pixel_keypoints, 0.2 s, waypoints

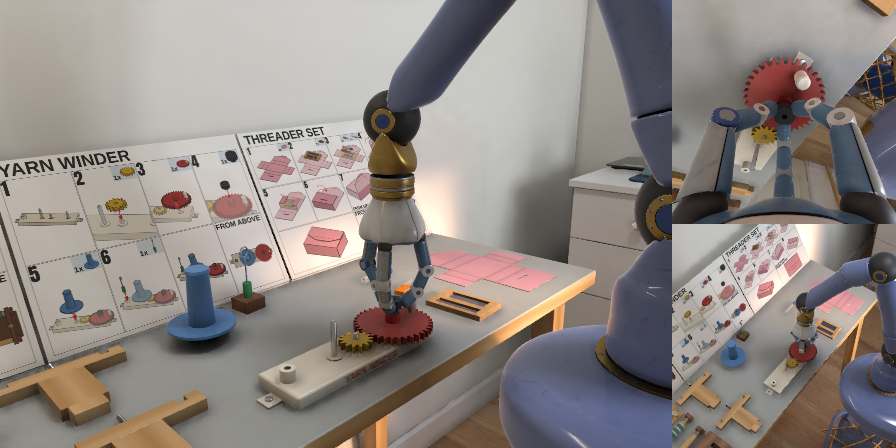R 80 106 794, 3 96 26, 64 19 -74, 19, tips 0 -17 145, 16 9 145, -15 8 145. Base. Camera 378, -3 -96 -26

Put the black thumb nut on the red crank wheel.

R555488501551606496558615504t500515493i481488488m518489489
